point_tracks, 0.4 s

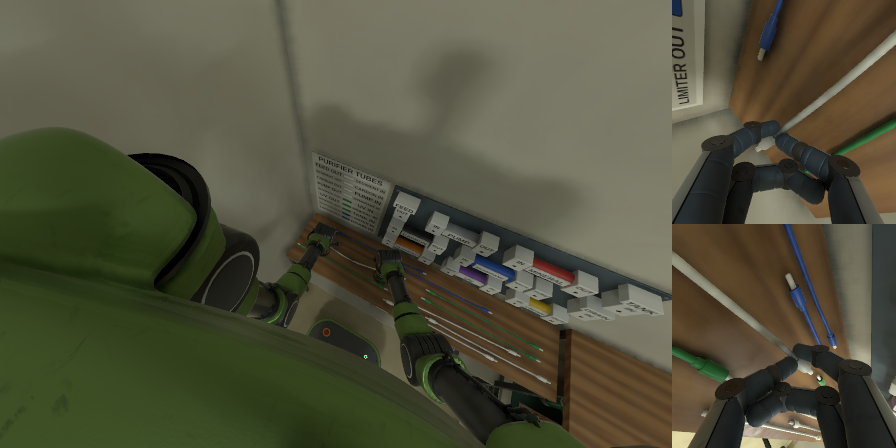R 260 239 1001, 54 29 79, 71 -66 -24, 0, tips 0 5 138, 12 18 146, -12 -20 98. L -75 84 1088, -14 -10 98, 0 99 10, 0, tips 0 0 139, 12 -13 145, -12 22 98. Base. Camera 1794, 0 -49 -87
0: (383.1, 273.4, 0.907)
1: (391.4, 277.9, 1.004)
2: (394.8, 275.2, 0.999)
3: (0.000, 0.005, 0.138)
4: (0.012, 0.018, 0.146)
5: (-0.012, -0.020, 0.098)
10: (321.6, 245.2, 0.970)
11: (319.6, 242.3, 1.089)
12: (319.6, 238.2, 1.087)
13: (0.000, 0.000, 0.139)
14: (0.012, -0.013, 0.145)
15: (-0.012, 0.022, 0.098)
base: (0.000, 0.000, 0.000)

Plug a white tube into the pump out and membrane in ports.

0: (402.3, 278.9, 0.863)
1: (405.3, 278.1, 0.971)
2: (408.5, 274.8, 0.968)
3: (0.000, 0.019, 0.130)
4: (0.012, -0.010, 0.132)
5: (-0.012, -0.022, 0.098)
10: (331.7, 241.7, 0.891)
11: (333.2, 239.9, 1.011)
12: (333.9, 235.5, 1.010)
13: (0.000, -0.008, 0.135)
14: (0.012, 0.011, 0.132)
